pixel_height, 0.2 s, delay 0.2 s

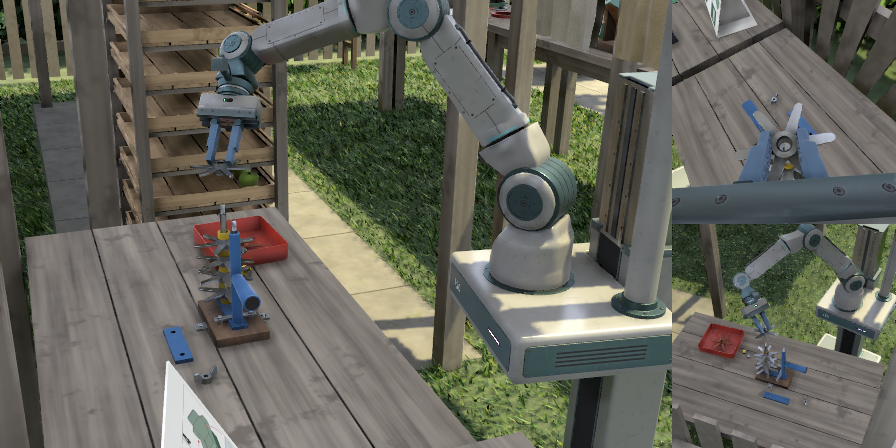R -206 471 1473, -13 71 -70, -98 0 19, 26. Camera 791, 0 38 93, 100 -1 0

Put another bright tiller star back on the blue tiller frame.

R221183268500498500491
